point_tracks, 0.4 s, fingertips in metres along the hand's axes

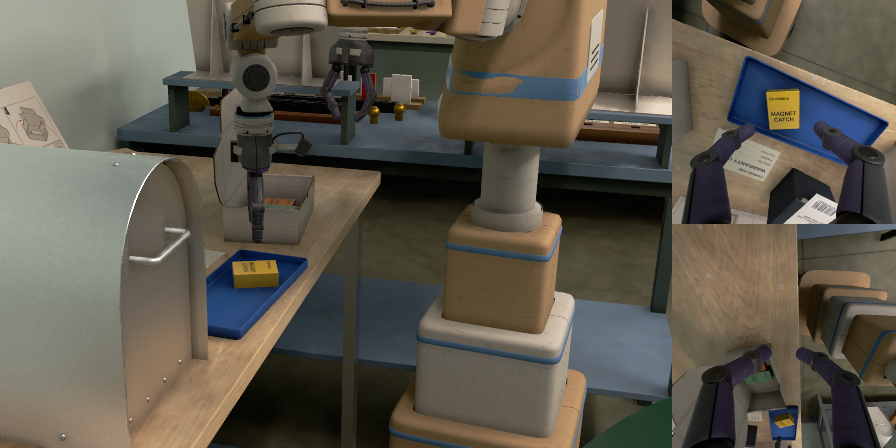R 23 -222 1852, -7 98 21, 94 13 -32, 28, tips 0 -23 146, 0 22 147. L -126 0 1438, -2 94 33, 15 33 -93, 69, tips 0 43 146, 0 -42 147. Base. Camera 580, 2 -94 -33
0: (350.6, 52.4, 1.828)
1: (335.4, 111.8, 1.860)
2: (357.8, 114.0, 1.844)
3 thumb: (0.000, -0.023, 0.146)
4 index: (0.000, 0.022, 0.147)
10: (253.5, 148.4, 1.399)
11: (256.6, 232.5, 1.397)
12: (252.6, 213.9, 1.480)
13 thumb: (0.000, 0.043, 0.146)
14 index: (0.000, -0.042, 0.147)
base: (0.000, 0.000, 0.000)

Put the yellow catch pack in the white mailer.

0: (350.8, 52.3, 1.827)
1: (335.5, 111.7, 1.859)
2: (357.8, 113.9, 1.844)
3 thumb: (0.000, -0.022, 0.146)
10: (253.9, 155.7, 1.402)
11: (256.8, 239.6, 1.401)
12: (252.9, 220.5, 1.483)
13 thumb: (0.000, 0.043, 0.145)
14 index: (0.000, -0.043, 0.147)
